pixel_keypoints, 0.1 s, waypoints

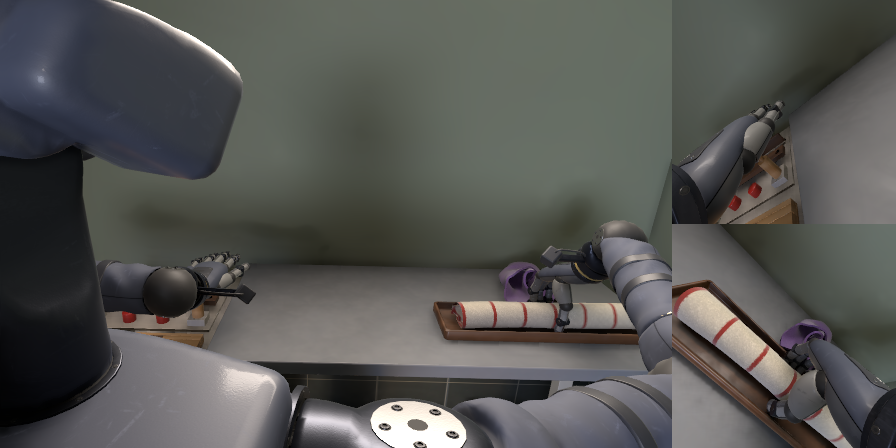R 412 181 830, -2 94 33, -15 -33 93, 56, tips 15 12 125, 21 83 126, 4 82 125, -13 83 122, -28 84 110. L -219 154 825, 0 68 73, -4 73 -68, 29, tips 56 -104 74, 27 -144 97, 4 -153 102, -17 -145 97, -40 -123 85. Base. Camera 1320, 2 -94 -33

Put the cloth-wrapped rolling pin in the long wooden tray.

R720552499722652496696620502t500498500i500501500m500502500r500501500l500501500 L374562500384635498391600503t500500500i500500500m500500500l500500500 B500500500
